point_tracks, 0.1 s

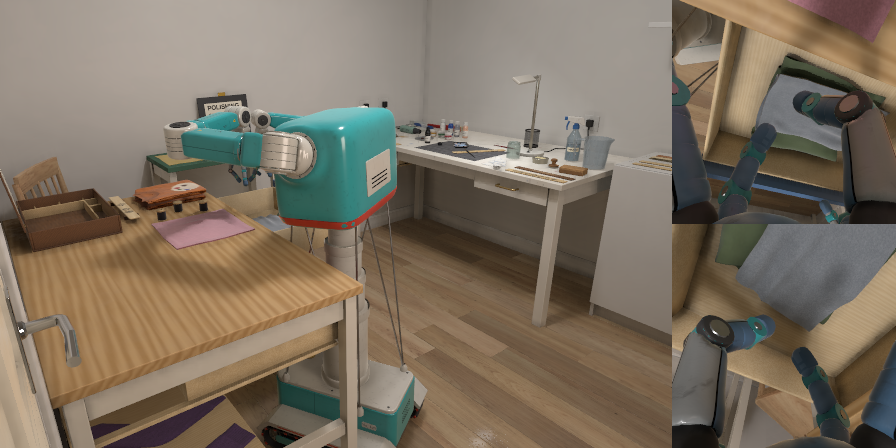R -292 -210 2029, 1 93 36, -93 15 -35, 22, tips 0 -18 123, 96 0 108, 0 18 123, -96 0 108. L -316 -157 1735, 5 93 37, -98 12 -17, 22, tips 0 18 123, 92 0 112, 0 -17 123, -95 0 110. Base. Camera 1383, -2 -94 -35
0: (261.0, 141.8, 1.985)
1: (267.9, 170.6, 2.037)
2: (257.8, 171.7, 2.022)
3: (0.000, -0.018, 0.123)
4: (0.096, 0.000, 0.108)
5: (0.000, 0.018, 0.123)
6: (-0.096, 0.000, 0.108)
10: (239.8, 143.5, 1.691)
11: (237.7, 178.3, 1.731)
12: (250.0, 177.1, 1.739)
13: (0.000, 0.018, 0.123)
14: (0.092, 0.000, 0.112)
15: (0.000, -0.017, 0.123)
16: (-0.095, 0.000, 0.110)
base: (0.000, 0.000, 0.000)

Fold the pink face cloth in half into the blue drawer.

0: (260.1, 140.5, 1.978)
1: (267.2, 169.4, 2.029)
2: (257.0, 170.5, 2.014)
5: (0.000, 0.017, 0.123)
10: (237.2, 142.4, 1.681)
11: (234.4, 177.4, 1.720)
12: (246.8, 176.5, 1.727)
14: (0.096, 0.000, 0.109)
16: (-0.097, 0.000, 0.108)
base: (0.000, 0.000, -0.001)
